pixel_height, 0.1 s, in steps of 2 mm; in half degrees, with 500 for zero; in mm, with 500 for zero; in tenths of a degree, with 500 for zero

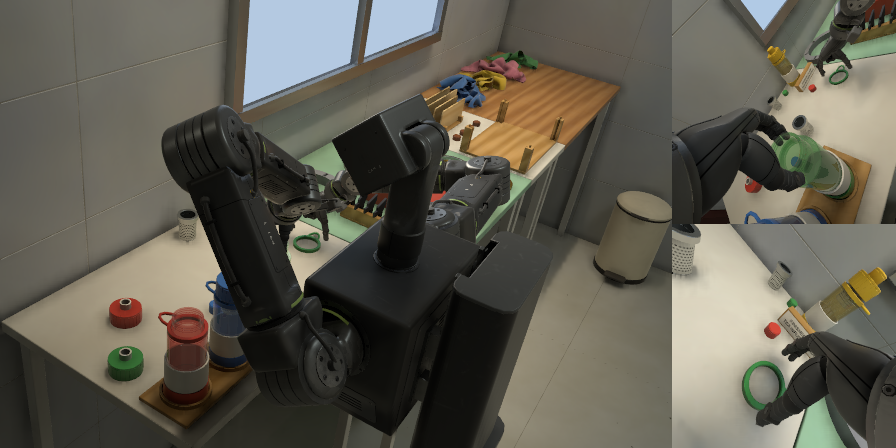R 50 895 1441, 0 100 0, -93 0 36, 78, tips 13 -6 104, 20 84 105, 5 85 105, -8 34 55, -17 33 50. L -24 732 1115, 1 100 1, 48 0 -88, 45, tips 13 -9 105, 20 -67 105, 6 -67 105, -8 -35 47, -18 -35 43. Base. Camera 1736, 7 51 86, 99 -13 0

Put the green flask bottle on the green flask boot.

R308230421500500500501t500500500i500501500m500501500r500500500l500500500 L272256489500500500485t501482497i499510498m500509497r500500500l500500500 B500500500
